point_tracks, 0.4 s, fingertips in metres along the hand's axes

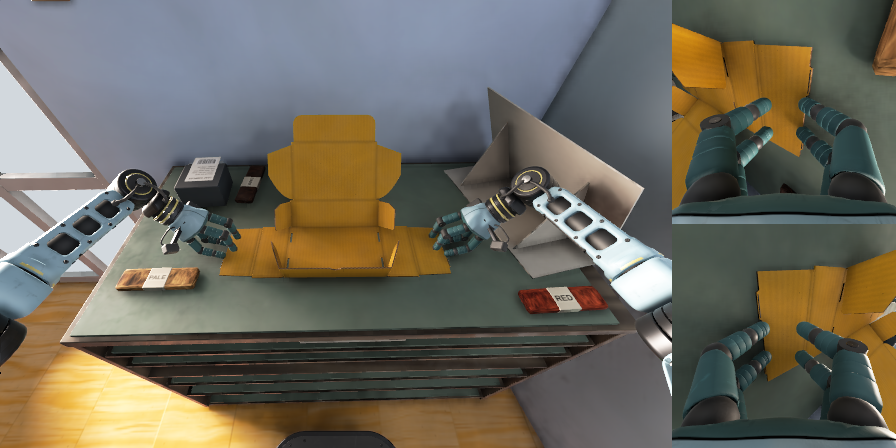R 259 47 660, -61 54 58, -79 -39 -47, 27, tips 19 -22 131, 19 21 131, -19 21 131, -19 -23 131. L -263 50 657, 61 52 60, -79 41 45, 27, tips 19 22 131, 19 -21 131, -19 -21 131, -19 23 131. Base. Head 0 48. Camera 1363, 0 -67 -74
0: (486.6, 215.0, 0.590)
1: (446.4, 245.4, 0.671)
2: (434.7, 238.5, 0.649)
3 thumb: (0.019, -0.022, 0.131)
4 index: (0.019, 0.021, 0.131)
5 middle: (-0.019, 0.021, 0.131)
6 ring: (-0.019, -0.023, 0.131)
10: (180.4, 217.2, 0.585)
11: (221.3, 247.1, 0.667)
12: (233.2, 239.8, 0.646)
13 thumb: (0.019, 0.022, 0.131)
14 index: (0.019, -0.021, 0.131)
15 middle: (-0.019, -0.021, 0.131)
16 ring: (-0.019, 0.023, 0.131)
base: (0.000, 0.000, 0.000)
head: (-0.001, 0.837)

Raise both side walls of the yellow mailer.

0: (484.4, 215.1, 0.592)
1: (441.4, 243.8, 0.667)
2: (435.7, 240.3, 0.656)
3 thumb: (0.019, -0.016, 0.130)
4 index: (0.019, 0.013, 0.129)
5 middle: (-0.019, 0.012, 0.129)
6 ring: (-0.019, -0.014, 0.129)
10: (182.5, 217.5, 0.587)
11: (225.0, 246.3, 0.666)
12: (233.4, 241.1, 0.650)
13 thumb: (0.019, 0.017, 0.129)
14 index: (0.019, -0.013, 0.128)
15 middle: (-0.019, -0.012, 0.128)
16 ring: (-0.019, 0.013, 0.128)
